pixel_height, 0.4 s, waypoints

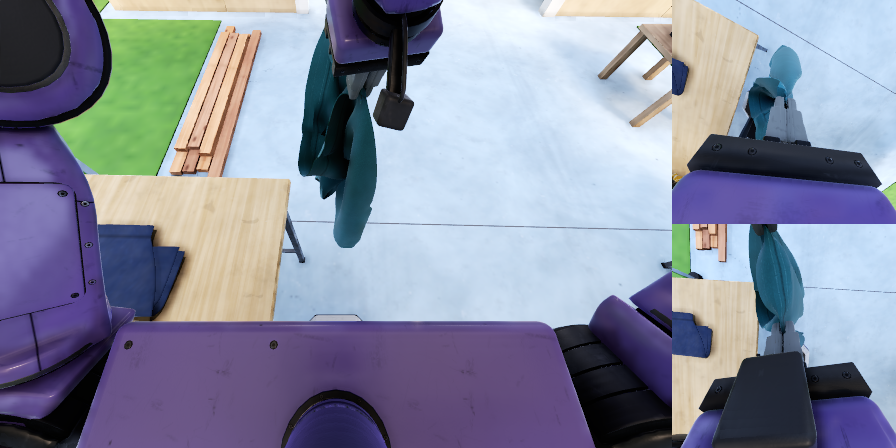R 30 216 311, -11 87 48, 97 0 22, 6. L 1 198 441, -3 99 12, 97 0 23, 4. Base. Head 0 64. Camera 733, 0 90 44, 100 0 0

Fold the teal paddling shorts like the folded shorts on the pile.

R356081516500500500498 L334014533500500500502 B529502568 E500499
